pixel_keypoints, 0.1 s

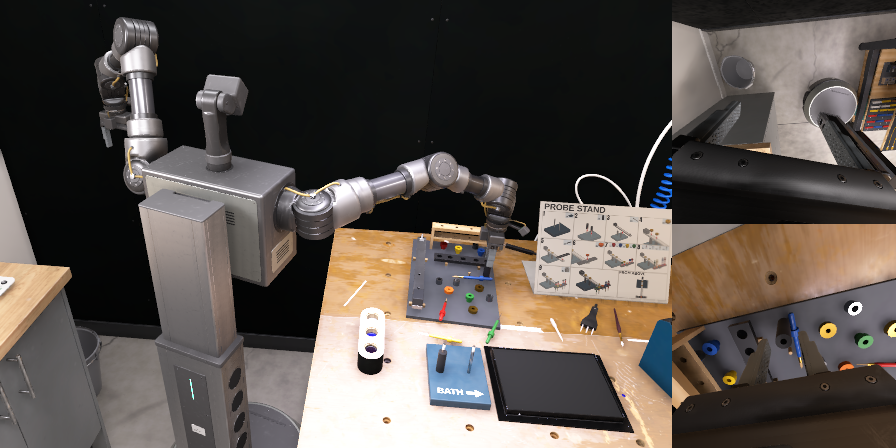R 502 115 1764, -3 86 51, -18 50 -85, 38. L -731 -267 1850, -2 86 51, 92 22 -32, 110. Base. Camera 1083, 2 -86 -51

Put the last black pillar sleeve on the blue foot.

R657511505650551505651565505 L281333500 B500500500
